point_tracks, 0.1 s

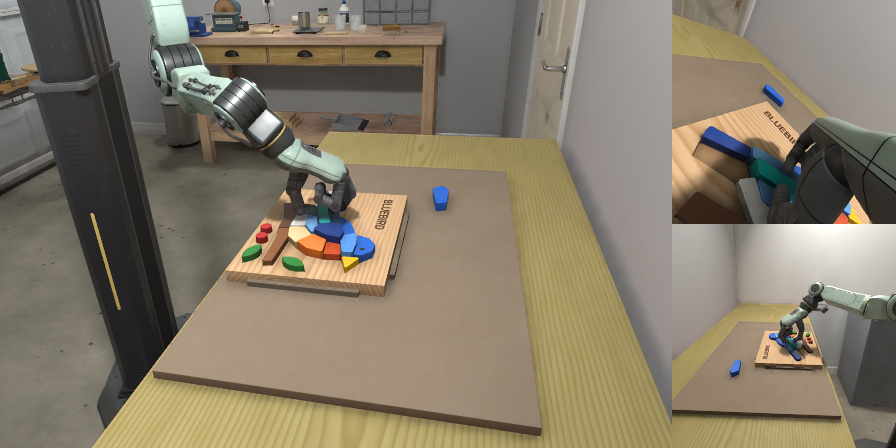R -21 -17 1000, 7 87 49, 100 -9 3, 9, tips 22 35 129, 24 73 131, 8 54 76, -13 51 68. Base. Camera 509, -4 -88 -47
0: (318.7, 155.3, 0.941)
1: (316.1, 215.0, 0.999)
2: (331.5, 213.6, 1.000)
3: (0.022, 0.035, 0.129)
4: (0.024, 0.073, 0.131)
5: (0.008, 0.054, 0.076)
6: (-0.013, 0.051, 0.068)
base: (0.000, 0.000, 0.000)

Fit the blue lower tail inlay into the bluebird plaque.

0: (318.7, 154.3, 0.940)
1: (315.4, 214.2, 0.998)
2: (332.2, 212.6, 0.999)
3: (0.022, 0.032, 0.129)
4: (0.023, 0.078, 0.131)
5: (0.008, 0.052, 0.085)
6: (-0.013, 0.048, 0.076)
